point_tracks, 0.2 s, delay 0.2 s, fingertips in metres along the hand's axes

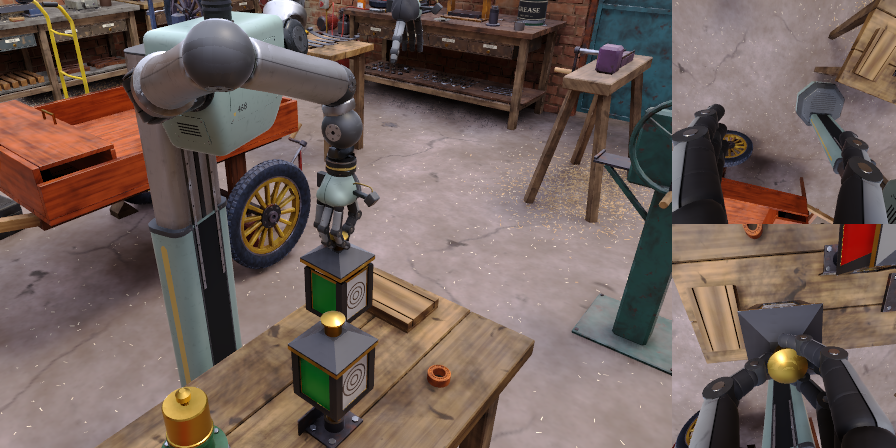R 7 30 1149, -2 90 44, -66 32 -68, 23, tips 0 -18 144, 23 3 145, 0 23 146, -23 2 145. L 187 -477 1548, 1 87 49, -43 45 -78, 126, tips 0 76 145, 23 -74 147, 0 -74 147, -23 -74 147. Base. Camera 870, -1 -87 -50
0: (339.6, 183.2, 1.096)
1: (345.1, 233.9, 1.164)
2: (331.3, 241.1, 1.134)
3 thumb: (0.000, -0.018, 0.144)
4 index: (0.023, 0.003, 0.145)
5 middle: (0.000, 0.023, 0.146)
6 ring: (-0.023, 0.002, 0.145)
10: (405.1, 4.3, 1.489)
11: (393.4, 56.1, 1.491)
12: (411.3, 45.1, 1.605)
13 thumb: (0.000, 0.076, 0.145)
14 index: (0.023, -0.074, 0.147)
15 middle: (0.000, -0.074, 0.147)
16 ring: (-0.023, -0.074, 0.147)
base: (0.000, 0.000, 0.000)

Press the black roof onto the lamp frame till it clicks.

0: (339.8, 186.2, 1.104)
1: (343.6, 238.5, 1.164)
2: (334.7, 243.0, 1.145)
3 thumb: (0.000, 0.013, 0.126)
4 index: (0.023, -0.007, 0.140)
5 middle: (0.000, -0.005, 0.135)
6 ring: (-0.023, -0.009, 0.139)
10: (405.2, 4.3, 1.489)
11: (393.5, 56.2, 1.491)
12: (411.4, 45.2, 1.606)
